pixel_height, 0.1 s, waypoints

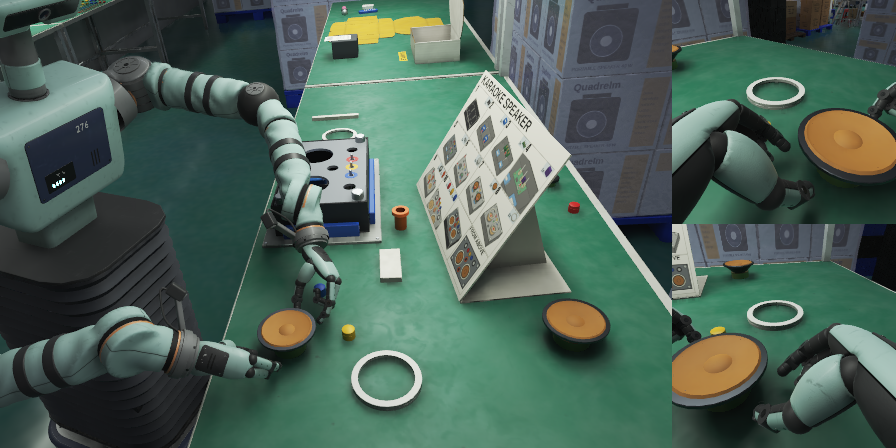R -165 584 538, 40 70 59, 83 0 -55, 22, tips 13 15 104, 13 63 105, 5 37 62. L -100 585 636, -39 71 -58, -83 0 56, 22, tips 12 -15 104, 13 -64 105, 5 -36 62. Base. Camera 612, -5 54 84, 100 9 0

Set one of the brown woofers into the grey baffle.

R269352028498499501499t500501500i501501500m500500501 L303316028500499501499t500501500i500501500m500500501 B500499499
